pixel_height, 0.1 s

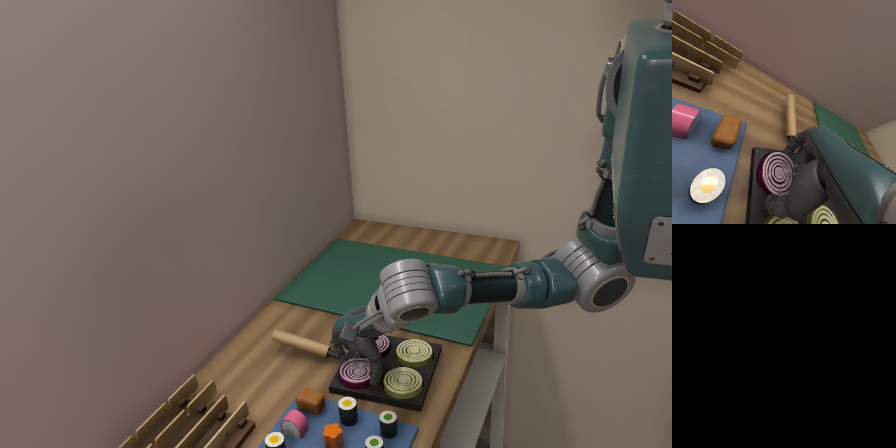R -20 631 744, -1 100 2, -67 -2 74, 40, tips 15 9 124, 15 85 125, 7 43 72, -10 40 65, -21 39 58. Base. Camera 660, -4 43 90, 100 9 0

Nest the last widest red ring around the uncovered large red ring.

R357368027500500500504t500498500i500502500m500500500r500500500l500500500 B500500500
